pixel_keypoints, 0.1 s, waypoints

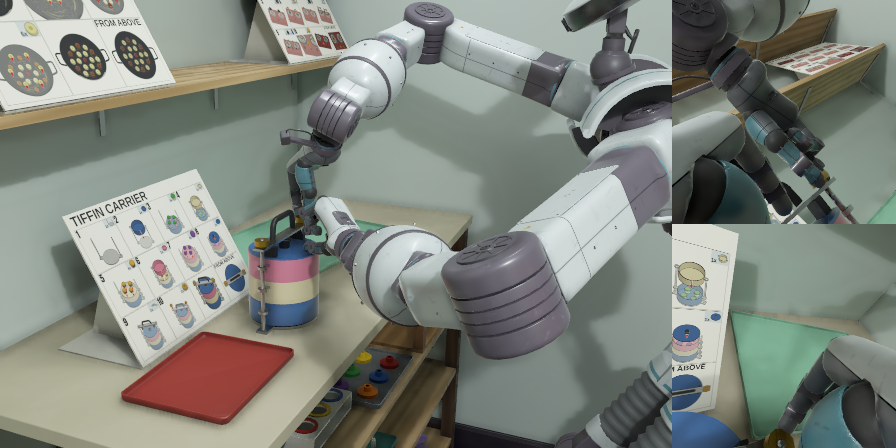R -69 -21 1557, -2 96 27, -36 -26 90, 10, tips 19 37 153, 23 80 155, 9 55 86. L -53 26 1462, -52 33 79, 19 94 -28, 3, tips 21 -41 153, 24 -75 155, 9 -54 93. Base. Camera 635, 1 -96 -29

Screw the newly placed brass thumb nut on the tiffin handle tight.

R466401500471486501460481500t501499500i501501500m500500502 L504491502474536500470509504t501516503i499500500m499500500 B500500500
